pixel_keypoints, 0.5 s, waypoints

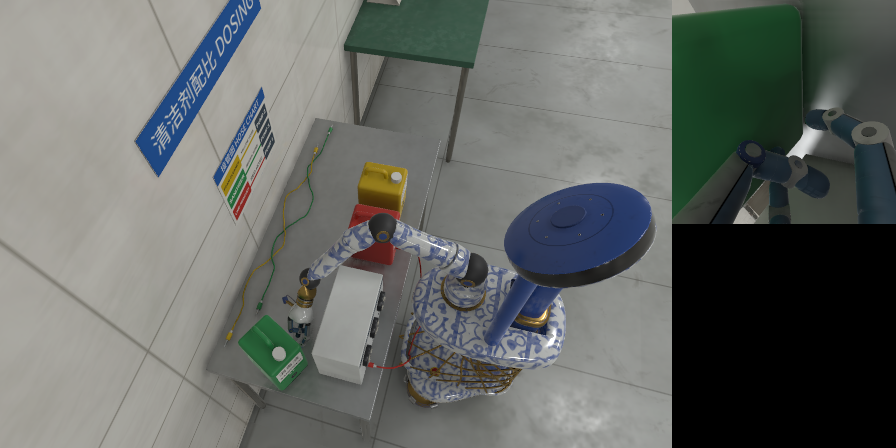R -146 416 1742, -23 91 35, 93 9 37, 45, tips 0 29 102, 28 16 146, -29 8 151. Base. Camera 2559, -8 -52 -85

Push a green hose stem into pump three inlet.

R464607493457653496470647497t500499500i500500500m501484497 B500500500
